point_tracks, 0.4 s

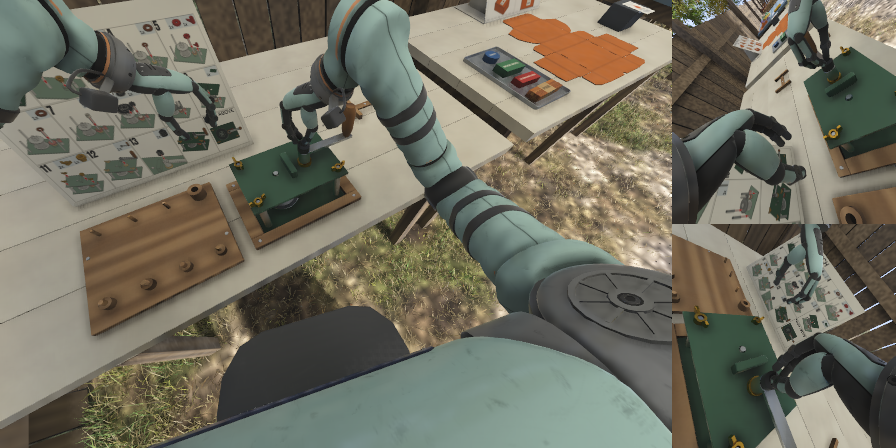R -64 -161 424, -5 46 89, -87 -45 18, 4, tips 13 34 103, 20 51 106, 5 50 105. L -250 -175 403, -5 47 88, -62 68 -39, 39, tips 12 -13 105, 20 -65 106, 5 -65 105. Base. Camera 458, 5 -46 -88
0: (294.6, 70.2, 0.317)
1: (306.8, 140.3, 0.422)
2: (295.9, 135.4, 0.426)
3: (0.013, 0.034, 0.103)
4: (0.020, 0.051, 0.106)
5: (0.005, 0.050, 0.105)
10: (151.4, 48.9, 0.297)
11: (181.9, 134.2, 0.392)
12: (210.1, 117.6, 0.415)
13: (0.012, -0.013, 0.105)
14: (0.020, -0.065, 0.106)
15: (0.005, -0.065, 0.105)
base: (0.000, 0.000, 0.000)

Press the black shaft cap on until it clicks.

0: (295.3, 80.4, 0.332)
1: (311.3, 147.6, 0.434)
2: (292.7, 139.3, 0.442)
3: (0.011, 0.015, 0.106)
4: (0.020, 0.050, 0.105)
5: (0.005, 0.051, 0.106)
10: (152.0, 48.3, 0.299)
11: (182.1, 133.5, 0.393)
12: (210.2, 117.0, 0.417)
13: (0.013, -0.014, 0.105)
